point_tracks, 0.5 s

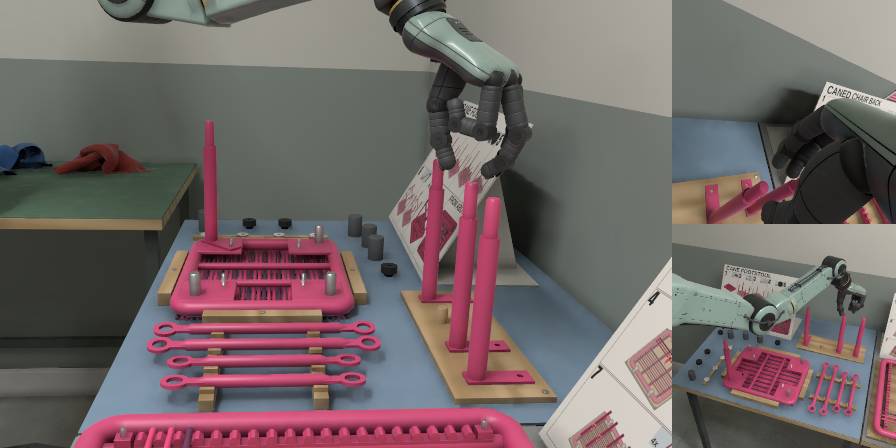R 155 -75 754, -4 96 27, 82 18 -54, 37, tips 19 28 148, 31 84 150, 9 84 149, -13 48 80. Base. Camera 372, 3 -96 -27
0: (479.5, 50.4, 0.722)
1: (447.1, 154.8, 0.770)
2: (492.9, 161.1, 0.739)
3: (0.019, 0.028, 0.148)
4: (0.031, 0.084, 0.150)
5: (0.009, 0.084, 0.149)
6: (-0.013, 0.048, 0.080)
base: (0.000, 0.000, 0.000)

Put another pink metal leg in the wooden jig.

0: (479.1, 64.0, 0.729)
1: (447.6, 166.8, 0.777)
2: (492.8, 173.3, 0.746)
4: (0.031, 0.083, 0.150)
